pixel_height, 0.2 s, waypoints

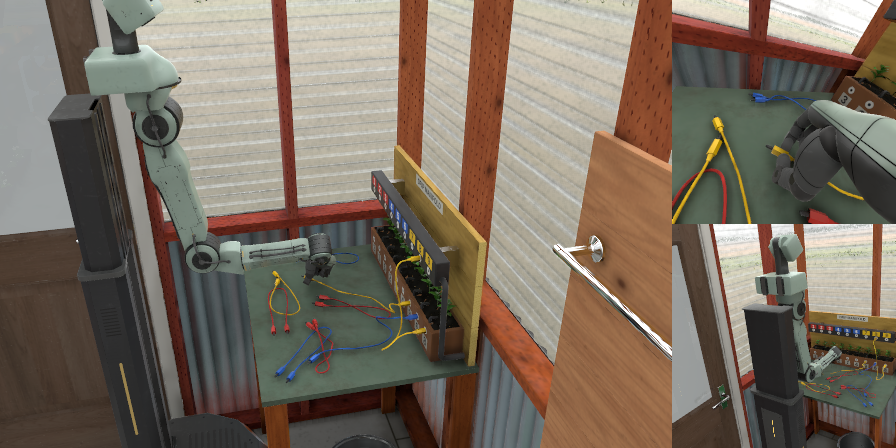R -113 1096 1756, -32 94 14, 39 0 92, 0, tips 23 42 129, 25 67 131, 8 54 76, -14 51 68. Base. Camera 1121, -1 45 89, 100 2 0

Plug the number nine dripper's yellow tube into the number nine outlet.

R311276044496506502500t503522486i505477484m500499501r500502499 B500500500
